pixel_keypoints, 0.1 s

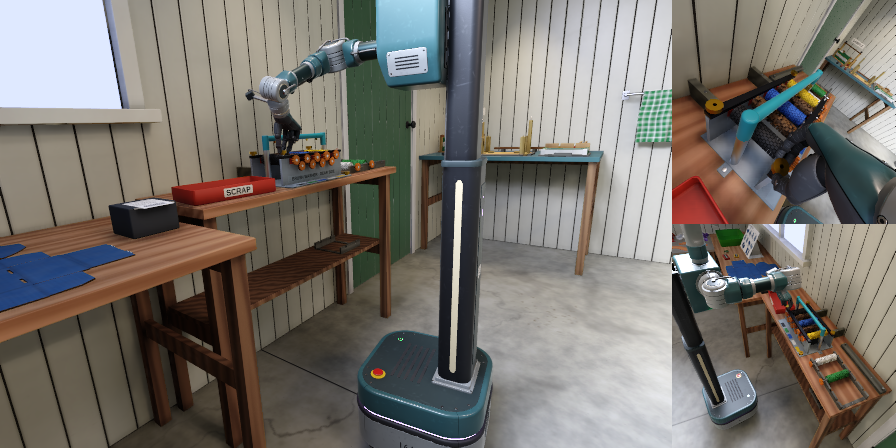R -188 -261 1304, -12 95 30, 37 -24 90, 19, tips 15 31 123, 24 65 125, 5 65 125, -10 41 58, -21 40 53. Base. Camera 1015, -4 -97 -25

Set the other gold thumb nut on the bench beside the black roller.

R448334500444387504448386495t500514496i499492498m500491497r500501498l500501499 B500500500
